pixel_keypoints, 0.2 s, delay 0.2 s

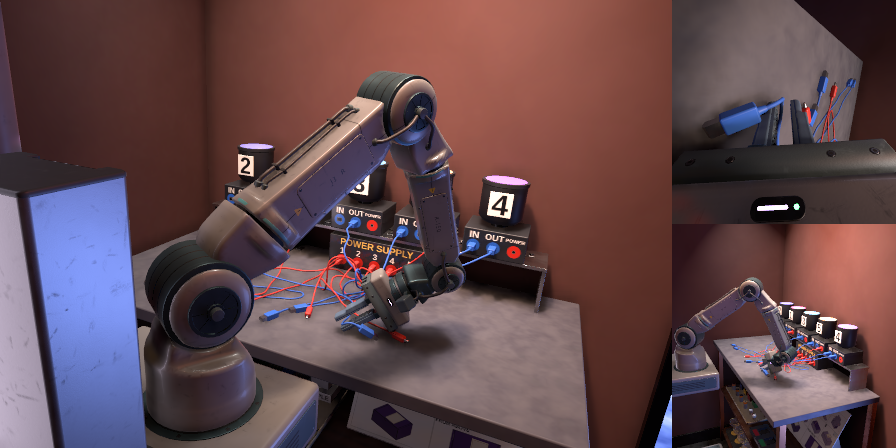R 16 195 965, -85 48 23, -52 -84 -16, 14. Base. Camera 502, 6 -95 -30

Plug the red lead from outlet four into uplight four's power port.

R567597496519649497509623495 B500500500
